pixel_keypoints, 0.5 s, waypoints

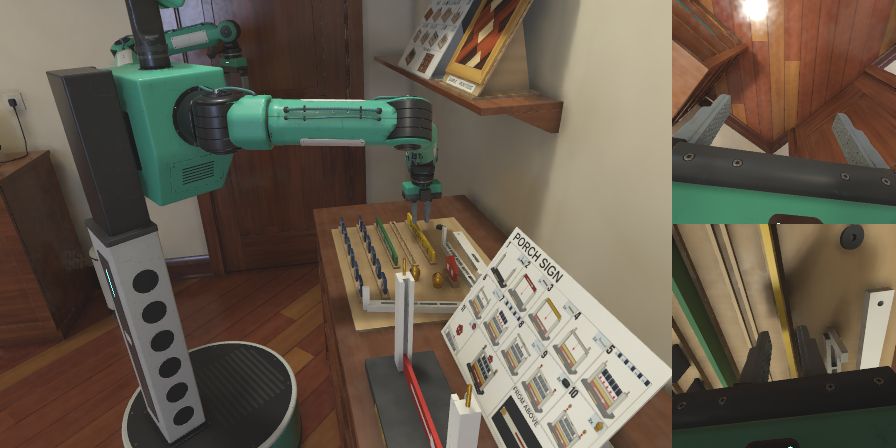R 265 -16 1389, 5 90 44, 99 -10 9, 28. L -364 -488 1639, 5 90 44, -67 -30 68, 110. Base. Camera 705, -5 -89 -44

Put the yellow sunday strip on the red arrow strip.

R584460516575514516589512516 L397251500 B500500500
